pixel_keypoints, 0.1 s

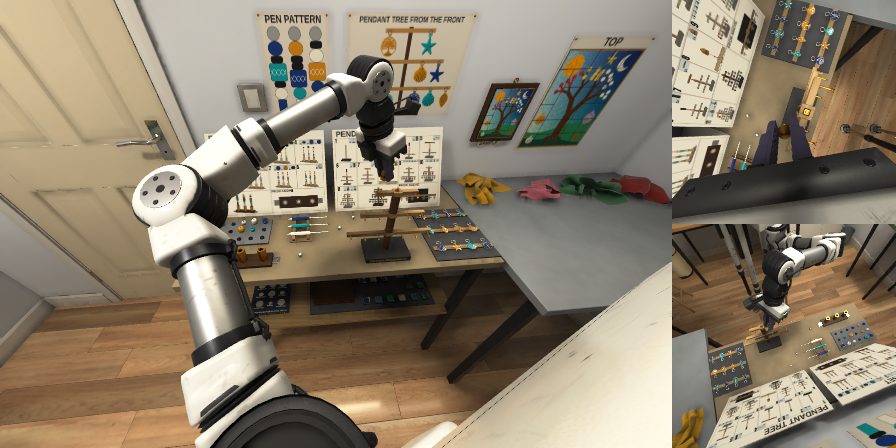R 125 -127 564, 30 56 77, 58 54 -61, 17. Base. Camera 543, 0 -75 -66

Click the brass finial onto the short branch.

R549365491551425484557430502
